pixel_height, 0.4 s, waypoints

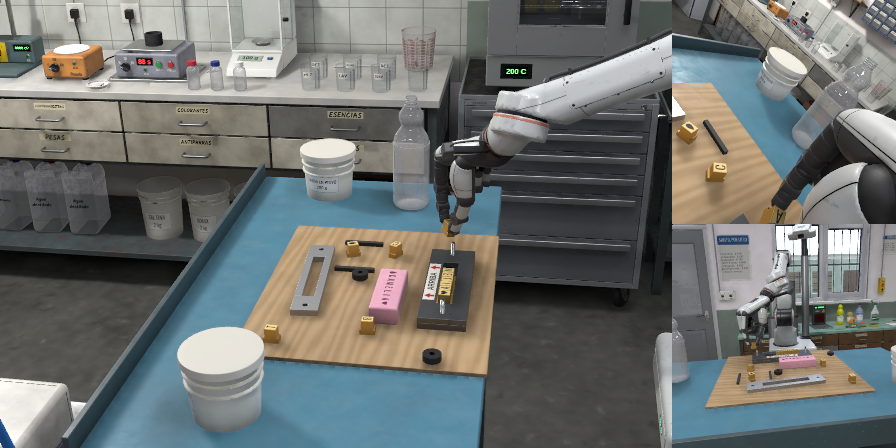R 178 701 1499, -11 99 10, -32 -13 94, 5, tips 21 47 177, 23 82 178, 9 63 89, -14 60 80, -31 59 73. Base. Camera 795, -2 43 90, 100 4 0

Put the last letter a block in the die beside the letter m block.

R450225094494560518495t501510498i501490497m500500500r500500500l501500500 B500500500
